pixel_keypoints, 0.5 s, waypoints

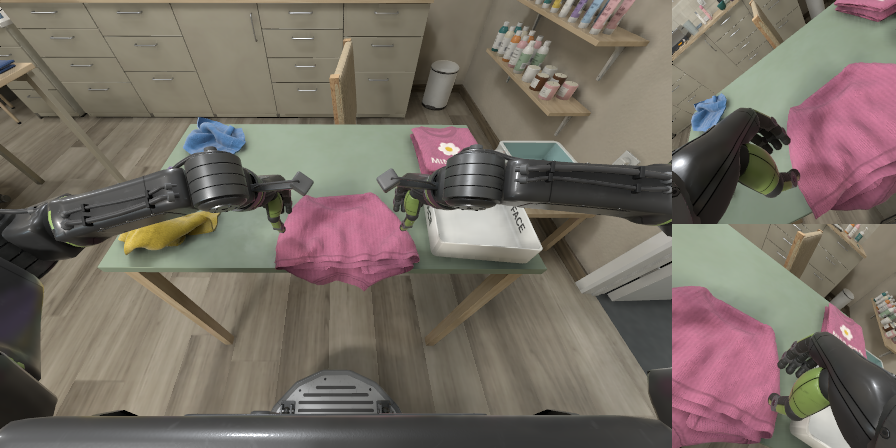R 140 -17 541, -10 62 78, 0 -78 62, 36, tips 14 21 124, 21 72 126, 4 73 126, -13 73 121, -28 75 109. L -111 -13 539, 10 62 78, -4 78 -62, 36, tips 15 -21 124, 21 -72 126, 4 -73 125, -12 -73 122, -28 -75 109. Base. Head 0 52. Camera 522, 0 -62 -79

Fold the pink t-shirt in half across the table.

R605462401585545414579506427t500500500i500500500m500500500r500500500l500501500 L417468397434552411439511424t500501500i500499500m500500500r500499500l500500500 B500500500
